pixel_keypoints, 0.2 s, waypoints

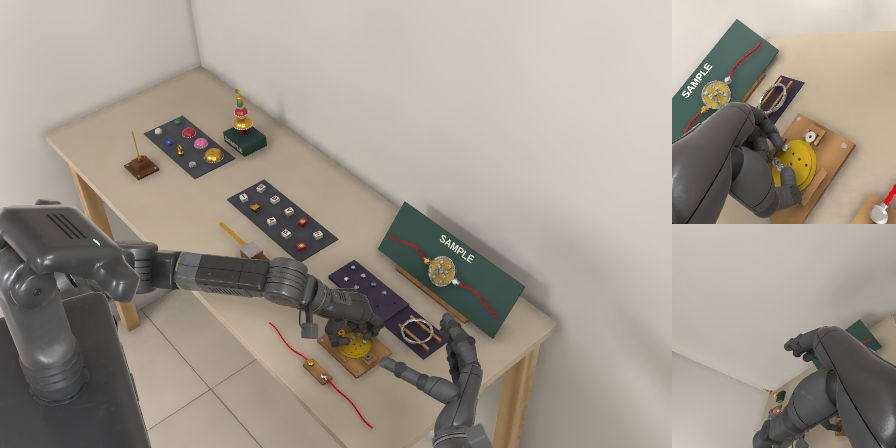R 116 165 1114, -63 -62 46, 77 -42 48, 96, tips 15 -12 123, 21 106 124, 4 106 125, -13 107 122, -28 104 102. L 40 225 1542, 13 72 69, -96 25 -8, 13, tips 17 -27 107, 17 -67 109, 7 -43 74, -10 -40 66, -21 -39 60. Camera 1228, -4 -73 -68

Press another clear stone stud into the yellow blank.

R644769500552706500612645500 L514591504511655504531650502t500501500i499491503m500500500r500500499l499500499
